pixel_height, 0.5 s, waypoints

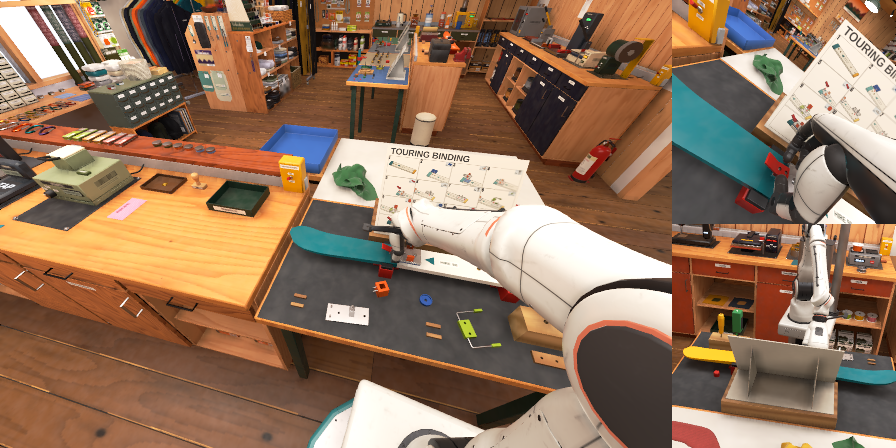R 191 617 501, 0 100 0, 22 0 97, 12, tips 25 43 155, 25 90 157, 9 63 99, -14 59 87, -31 57 78. Base. Camera 700, 0 70 71, 100 0 0

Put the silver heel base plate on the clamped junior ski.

R395245105500500500499t500500500i500500500m499499506r499500506l501498506 B500500500
